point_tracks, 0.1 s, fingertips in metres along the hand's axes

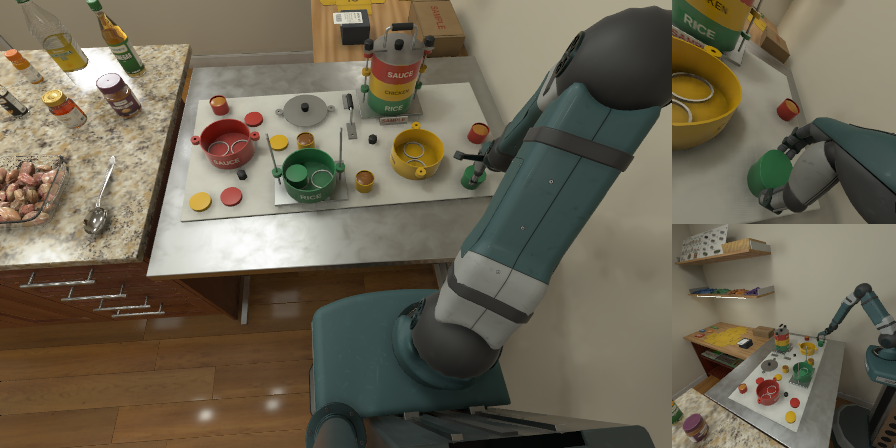R 393 -144 874, 0 47 88, 47 -78 41, 54, tips 16 12 124, 24 81 125, 6 81 125. Base. Head -4 62. Camera 764, 0 -47 -88
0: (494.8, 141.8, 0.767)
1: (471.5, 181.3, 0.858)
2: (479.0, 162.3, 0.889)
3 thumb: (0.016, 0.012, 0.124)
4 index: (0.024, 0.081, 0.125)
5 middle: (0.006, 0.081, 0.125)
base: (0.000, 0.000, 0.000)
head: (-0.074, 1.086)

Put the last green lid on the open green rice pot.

0: (495.0, 141.5, 0.766)
1: (471.5, 181.6, 0.856)
2: (479.5, 161.6, 0.888)
3 thumb: (0.016, 0.009, 0.124)
4 index: (0.024, 0.085, 0.125)
5 middle: (0.006, 0.085, 0.125)
